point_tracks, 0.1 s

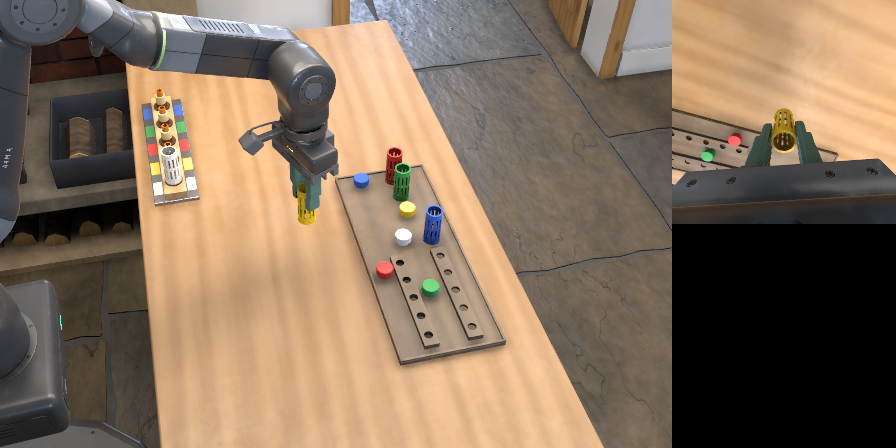R -47 -44 1319, 0 71 71, -59 -57 57, 27. Base. Camera 1040, 0 -71 -71
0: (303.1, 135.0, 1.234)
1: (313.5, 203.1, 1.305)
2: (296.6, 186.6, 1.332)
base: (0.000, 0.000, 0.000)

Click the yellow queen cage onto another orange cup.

0: (275.2, 115.5, 1.252)
1: (282.1, 179.2, 1.331)
2: (274.8, 171.9, 1.343)
